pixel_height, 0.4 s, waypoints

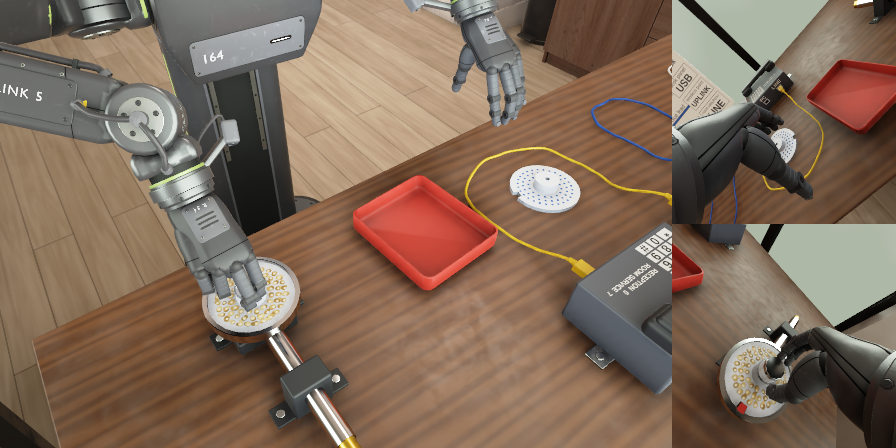R -127 452 346, 0 100 0, 61 0 -80, 35, tips 12 16 104, 20 63 105, 5 64 105, -8 34 56, -18 33 50. L 192 409 635, 0 100 0, -46 0 89, 81, tips 13 10 103, 18 -89 104, 3 -90 105, -11 -90 102, -24 -88 86. Camera 538, -3 72 69, 100 4 0

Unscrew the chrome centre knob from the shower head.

R246278085500501500488t500505500i500492500m500493500r500500500l500500499 L476101128500500500500
